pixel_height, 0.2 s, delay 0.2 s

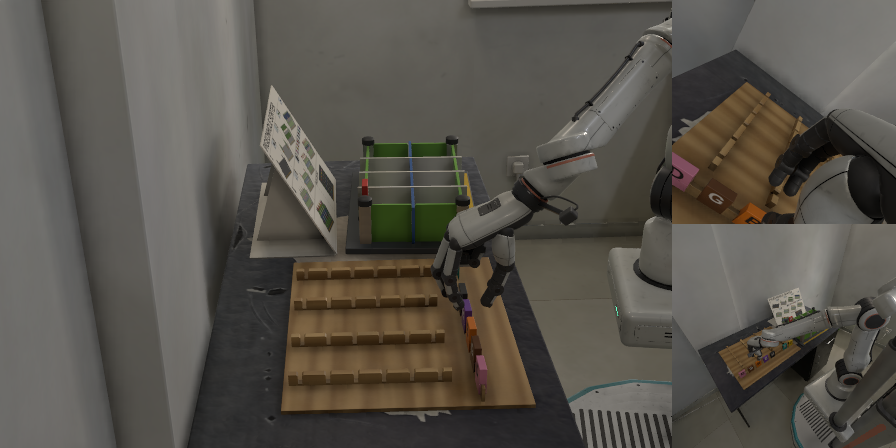R 213 822 1400, -7 100 0, -100 -7 -1, 29, tips 21 41 177, 34 91 178, 9 92 178, -14 57 94, -30 55 84. Base. Camera 941, -1 43 90, 100 3 0

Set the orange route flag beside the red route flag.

R471318073500500500498t500502500i500498500m500499500r500500500l501500500 B500500500
